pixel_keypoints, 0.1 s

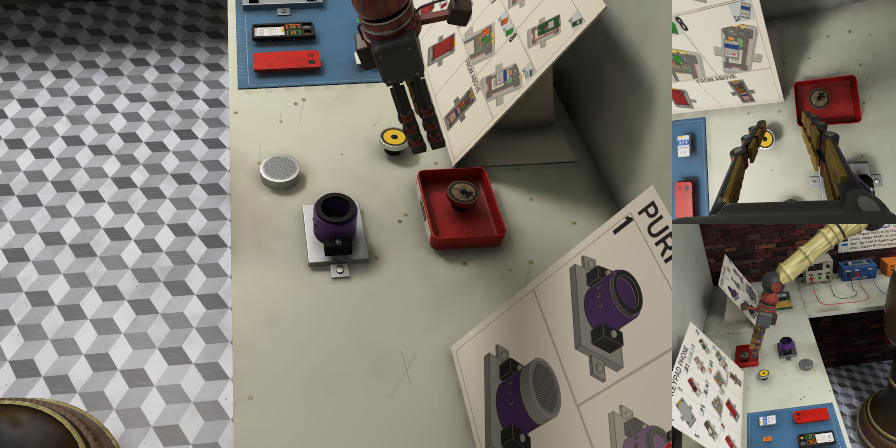R 119 -142 927, 32 52 79, 5 82 -57, 58. Camera 703, 2 -66 -75

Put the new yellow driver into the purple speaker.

R563229524570301524578363518
